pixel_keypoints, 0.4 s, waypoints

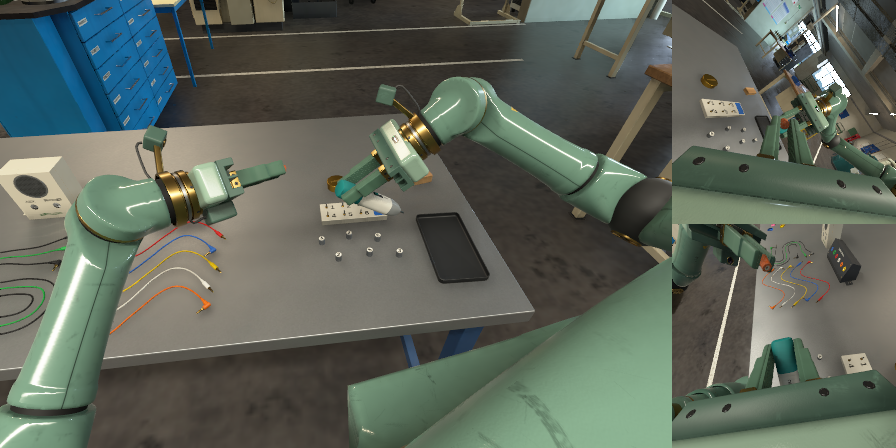R 20 -56 568, -78 55 31, -18 -67 72, 27. L -92 -78 511, 77 -33 55, 54 -11 -83, 12. Camera 541, -1 -73 -68

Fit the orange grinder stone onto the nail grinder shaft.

R569379505512457532510446498 L356452495440417511434422491
